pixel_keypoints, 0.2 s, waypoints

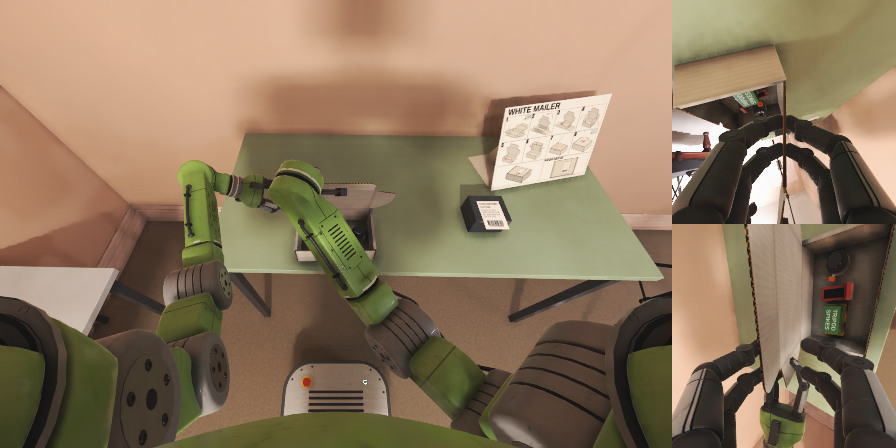R -67 -82 696, 0 -9 100, 0 100 9, 38, tips 18 -28 147, 18 27 147, -18 26 146, -18 -28 147. L -147 -76 816, 79 16 60, 0 -97 26, 0, tips 18 6 146, 18 -6 146, -18 -5 146, -18 7 146. Base. Head 0 57. Camera 809, 0 -54 -84

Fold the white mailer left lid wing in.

R469479519473458512474485517t500502500i500500500m500500500r500501499 L414448503452457503452466503t500468477i500545461m500545460r500455463 B500500500
